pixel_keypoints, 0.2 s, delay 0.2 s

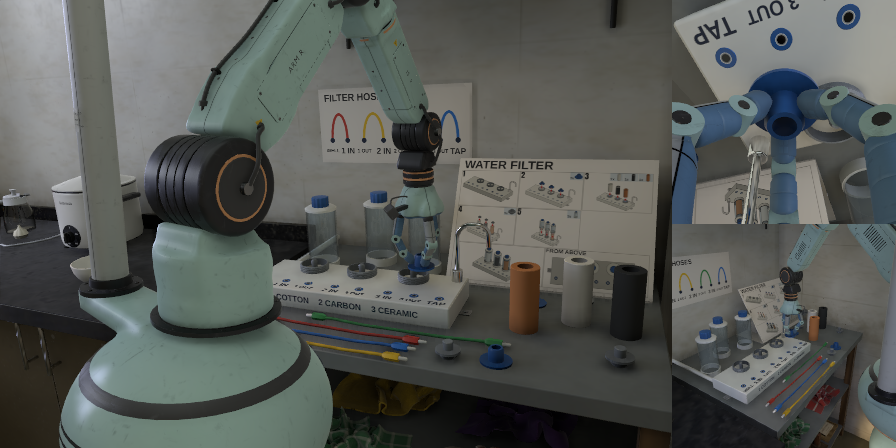R 171 66 1138, 7 96 26, -28 -23 93, 20, tips 0 -17 146, 15 9 146, -16 9 146. Base. Camera 495, -6 -96 -27

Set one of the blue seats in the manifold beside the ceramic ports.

R575464555580549561574543547t500512494i484490491m516491491 B500500500
